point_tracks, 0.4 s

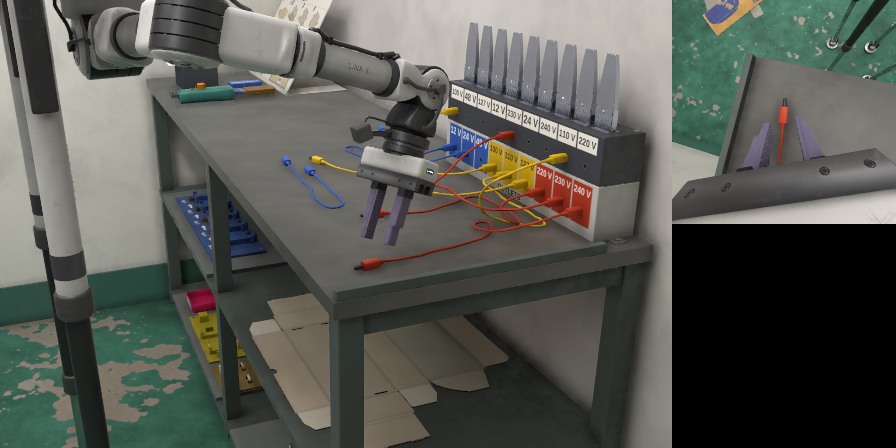R 64 15 1180, -28 96 4, -73 -23 64, 32. Base. Camera 489, -1 -93 -36
0: (400.9, 154.7, 1.175)
1: (392.1, 237.2, 1.163)
2: (365.0, 228.6, 1.196)
base: (0.000, 0.000, 0.000)

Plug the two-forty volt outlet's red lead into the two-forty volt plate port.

0: (395.2, 178.6, 1.173)
1: (385.4, 261.6, 1.161)
2: (358.0, 251.4, 1.197)
